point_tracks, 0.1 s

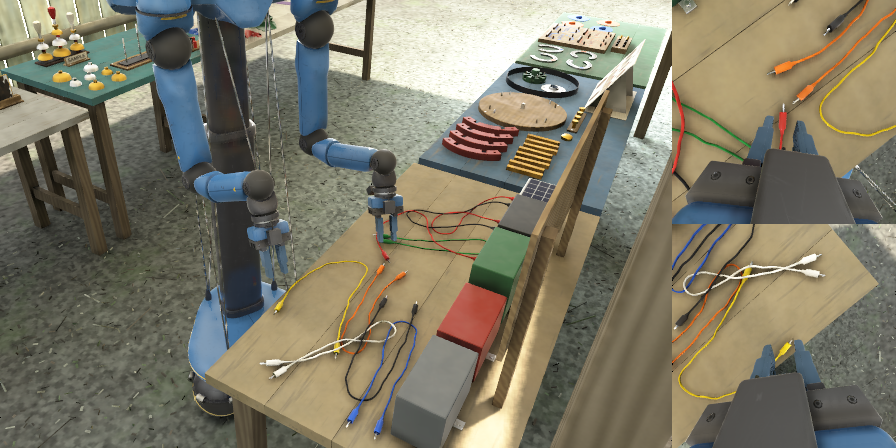R -151 118 1462, 17 96 24, -86 26 -43, 30. L 152 38 1717, 6 98 20, -97 10 -20, 30. Base. Camera 1079, 4 -82 -57
0: (266.2, 224.3, 1.433)
1: (284.4, 266.6, 1.473)
2: (266.5, 272.4, 1.451)
10: (384.2, 196.2, 1.693)
11: (377.9, 236.8, 1.712)
12: (394.1, 235.0, 1.722)
base: (0.000, 0.000, 0.000)

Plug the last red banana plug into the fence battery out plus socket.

0: (266.0, 224.7, 1.433)
1: (284.2, 267.0, 1.472)
2: (266.3, 272.8, 1.451)
10: (383.7, 197.8, 1.694)
11: (377.7, 238.4, 1.713)
12: (393.8, 236.4, 1.724)
